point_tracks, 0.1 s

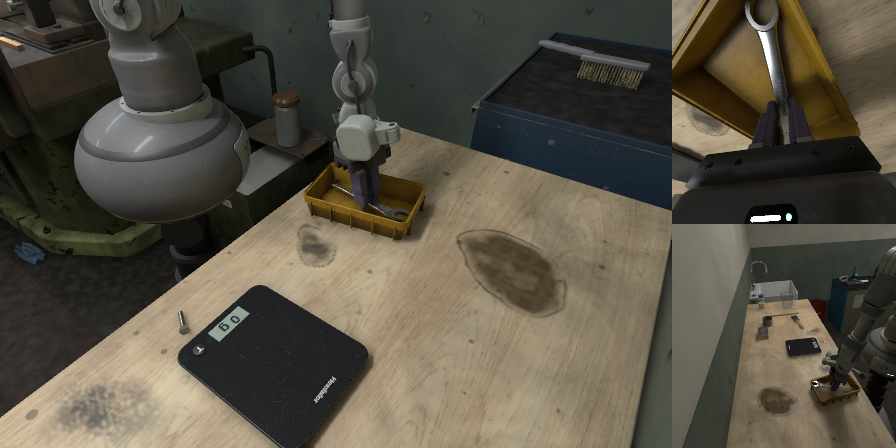R 59 -53 816, 12 84 53, 79 -40 46, 17. Camera 528, -1 -76 -65
0: (360.1, 136.7, 0.752)
1: (358.3, 199.2, 0.807)
2: (373.0, 192.0, 0.824)

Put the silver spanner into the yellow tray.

0: (360.2, 137.0, 0.752)
1: (354.2, 201.5, 0.802)
2: (377.1, 190.2, 0.829)
